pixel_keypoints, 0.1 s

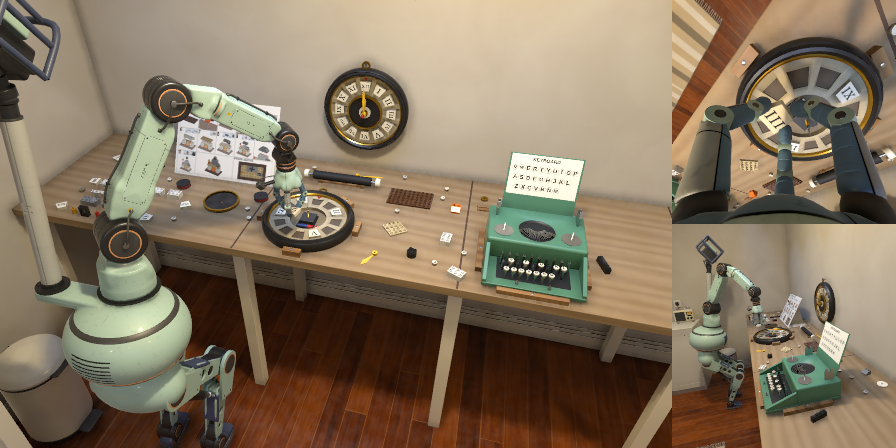R -146 -51 1650, 2 80 60, 1 -60 80, 29, tips 0 -25 147, 14 8 144, -22 14 147. Base. Camera 1858, -2 -80 -60

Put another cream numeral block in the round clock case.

R456427504458479507458470500t500508497i500500500m507489496 B500500500
